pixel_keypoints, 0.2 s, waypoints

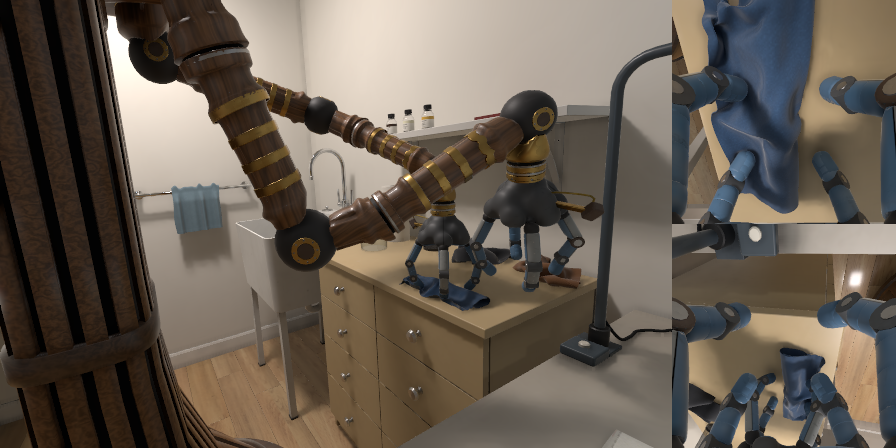R 361 82 655, 18 90 39, -95 6 32, 89, tips 0 -54 179, 54 0 179, 0 54 179, -54 0 179. L 277 153 869, 7 98 18, 28 -19 94, 95, tips 0 57 179, 58 0 179, 0 -58 179, -58 0 179. Base. Camera 494, -7 -98 -18

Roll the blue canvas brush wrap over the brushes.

R686477500716561500653562499t500500500i500500500m500500500r500500500 L605519500606575504607601496t500502500i502500500m500498500r498500500 B501500500
